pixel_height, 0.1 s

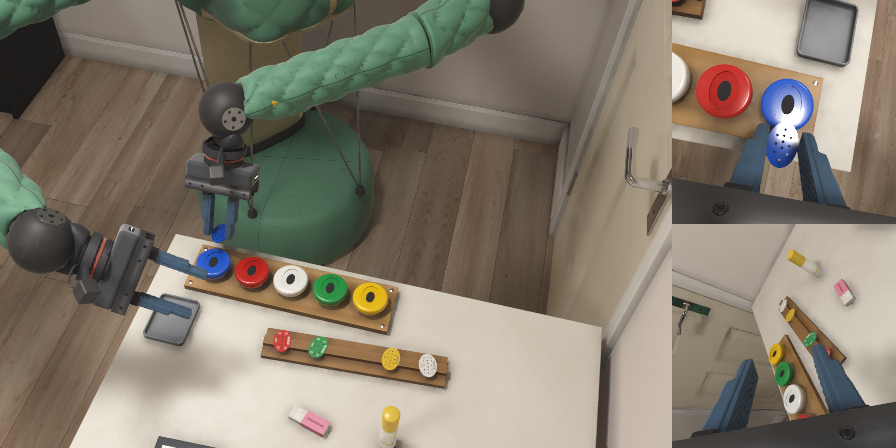R -196 913 611, 90 42 -11, -39 69 -61, 50. L -187 1028 814, -12 90 -43, -97 0 26, 27. Camera 1101, 1 78 63, 100 -1 0

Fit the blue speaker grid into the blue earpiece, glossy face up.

R189291188 L218229073500500500496
